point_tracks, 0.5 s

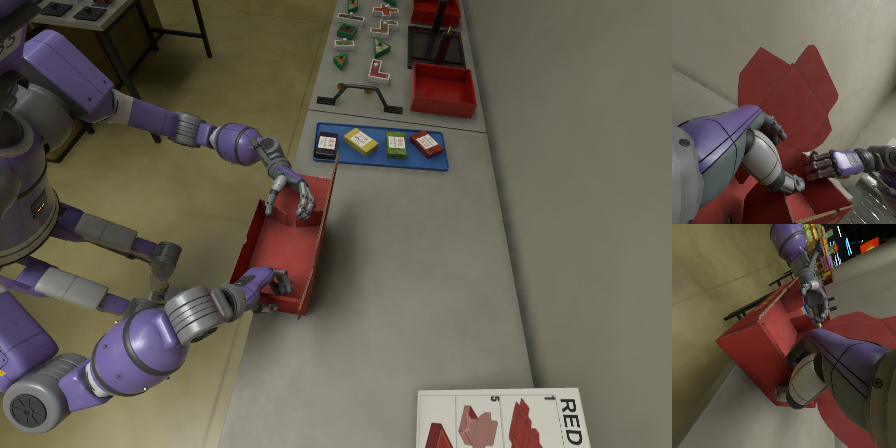R -130 164 717, 44 55 71, 17 -82 54, 19, tips 15 34 121, 21 66 124, 4 70 124, -12 71 121. L -123 -30 799, -19 88 -44, -95 -4 31, 64, tips 19 -8 125, 21 -87 125, 4 -87 125, -12 -89 121. Base. Camera 1528, 6 -55 -83
0: (239.0, 274.6, 0.632)
1: (272.4, 307.9, 0.707)
2: (277.2, 290.9, 0.728)
3: (0.015, 0.034, 0.121)
4: (0.021, 0.066, 0.124)
5: (0.004, 0.070, 0.124)
6: (-0.012, 0.071, 0.121)
10: (295.8, 170.0, 0.852)
11: (268.3, 209.8, 0.812)
12: (299.9, 210.9, 0.786)
13: (0.019, -0.008, 0.125)
14: (0.021, -0.087, 0.125)
15: (0.004, -0.087, 0.125)
16: (-0.012, -0.089, 0.121)
base: (0.000, 0.000, 0.000)

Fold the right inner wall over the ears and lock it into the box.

0: (237.7, 273.8, 0.651)
1: (272.4, 312.1, 0.709)
2: (277.4, 295.2, 0.736)
3: (0.016, 0.035, 0.122)
4: (0.020, 0.065, 0.124)
5: (0.004, 0.070, 0.125)
6: (-0.012, 0.067, 0.121)
10: (296.2, 171.2, 0.856)
11: (268.5, 210.8, 0.816)
12: (300.6, 212.0, 0.789)
13: (0.015, -0.007, 0.125)
16: (-0.012, -0.089, 0.122)
